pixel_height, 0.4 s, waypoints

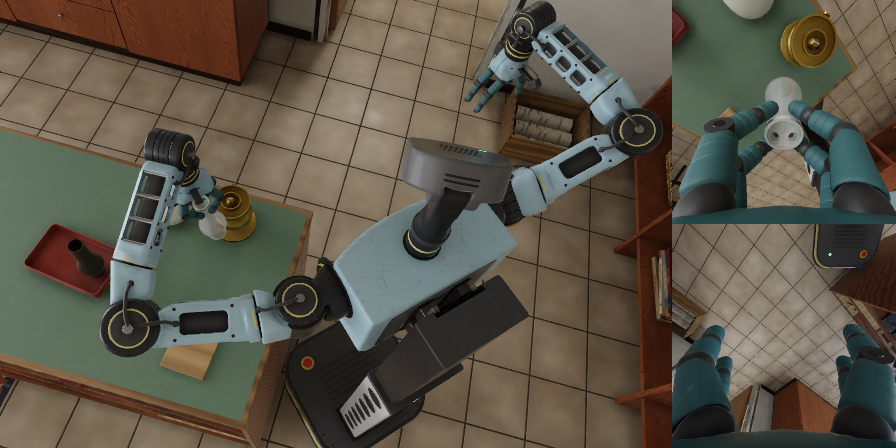R 486 939 861, 0 100 0, -86 0 -51, 112, tips 19 -66 131, 19 66 131, -19 66 131, -19 -66 131. L -187 981 533, 12 99 6, 85 -13 50, 8, tips 19 12 131, 19 -13 131, -19 -13 131, -19 12 130. Base. Camera 1287, 9 89 45, 99 -10 0

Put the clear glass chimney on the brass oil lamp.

R493092348500500500500 L215168292503500497492t499488495i500518492m500518491r500483492 B500500500
